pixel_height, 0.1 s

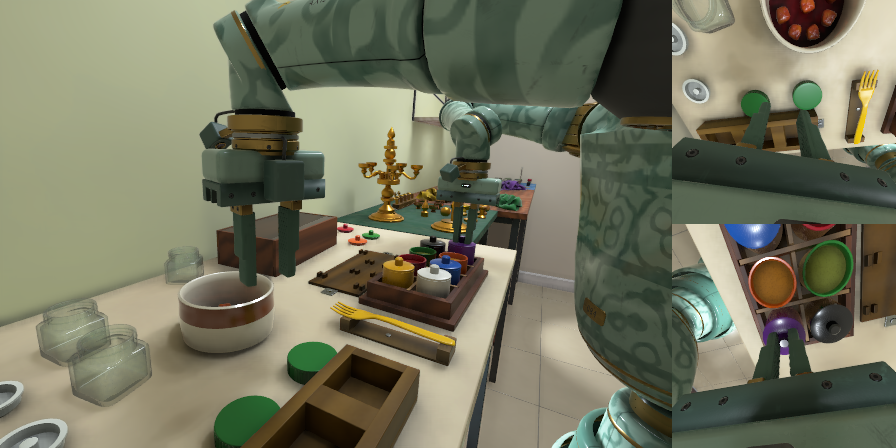R 264 177 679, -1 100 -1, -84 0 54, 12. L -67 128 342, 0 100 0, 78 0 62, 34. Base. Camera 265, 1 22 97, 100 -3 0

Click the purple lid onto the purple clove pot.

R461241078500500500488 L267267136 B500500500
